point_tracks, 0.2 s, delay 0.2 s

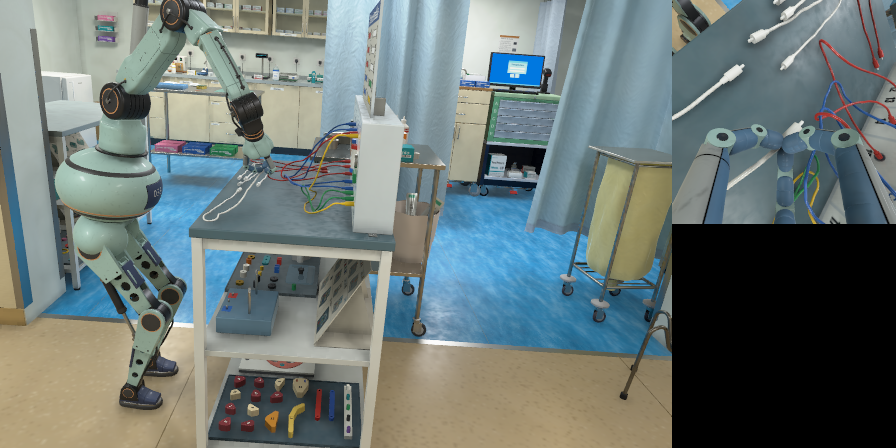R -229 -171 1625, 9 62 78, 96 -26 9, 2, tips 0 -9 132, 6 3 128, -9 7 133. Base. Camera 1336, 7 -94 -33
0: (255.7, 142.0, 1.531)
1: (260.2, 170.6, 1.624)
2: (267.0, 168.8, 1.626)
3: (0.000, -0.009, 0.132)
4: (0.006, 0.003, 0.128)
5: (-0.009, 0.007, 0.133)
base: (0.000, 0.000, 0.000)

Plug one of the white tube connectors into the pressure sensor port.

0: (262.9, 122.8, 1.474)
1: (272.1, 156.8, 1.555)
2: (278.4, 155.6, 1.552)
3: (0.000, -0.004, 0.128)
4: (0.004, 0.002, 0.127)
5: (-0.001, 0.001, 0.126)
